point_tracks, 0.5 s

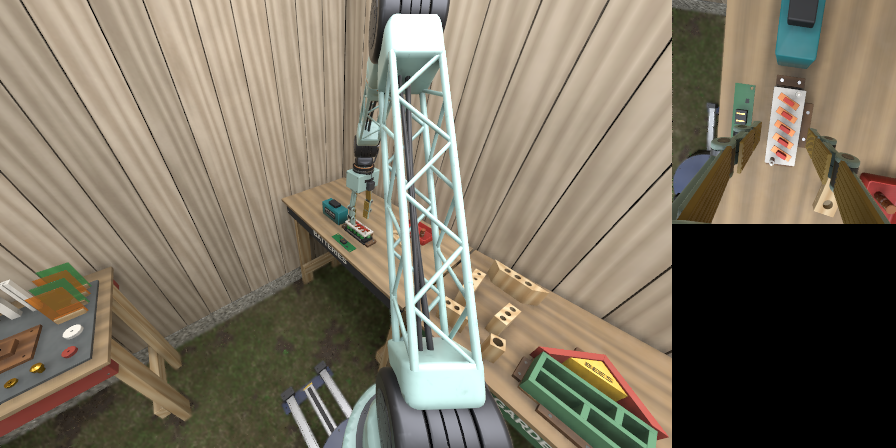R 113 -35 1079, 0 79 61, 80 -37 48, 74. Base. Camera 740, 0 -80 -60
0: (360.2, 194.0, 1.006)
1: (351.1, 219.2, 1.056)
2: (365.6, 212.4, 1.102)
base: (0.000, 0.000, 0.000)

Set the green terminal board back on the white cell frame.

0: (346.8, 199.1, 0.970)
1: (340.9, 223.7, 1.028)
2: (350.8, 219.1, 1.057)
